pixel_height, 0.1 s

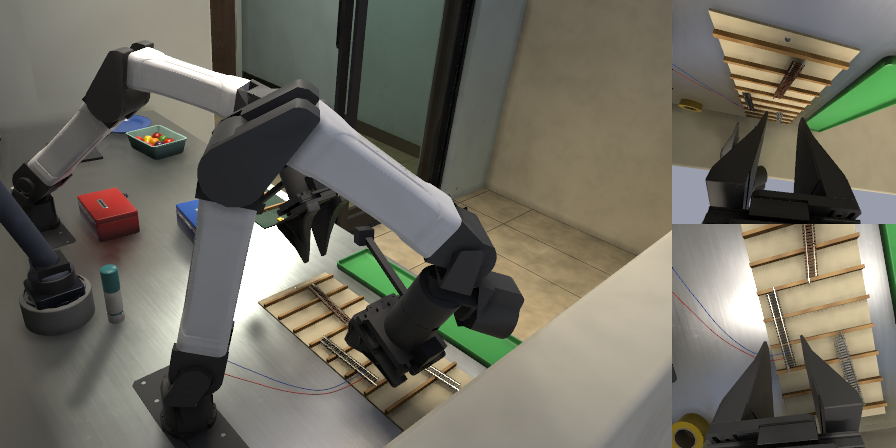R 71 504 589, -25 91 34, 78 -2 63, 36. L -3 488 765, 43 76 -49, 74 1 67, 35. Camera 574, 4 49 87, 100 -7 0

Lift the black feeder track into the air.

R359335067500502500500 L323265079499512493500
